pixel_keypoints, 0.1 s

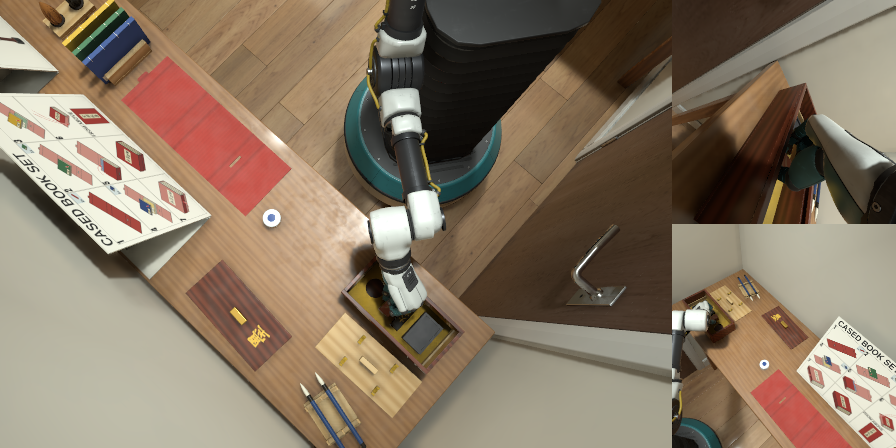R 121 165 1038, -31 49 81, 74 67 -12, 9, tips 15 30 124, 15 64 126, 7 45 63, -10 43 56, -22 42 51. Base. Camera 1084, 0 -16 -99

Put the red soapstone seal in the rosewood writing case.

R582581501553610500560620501t501517495i503481494r500500500l501499500 B500500500
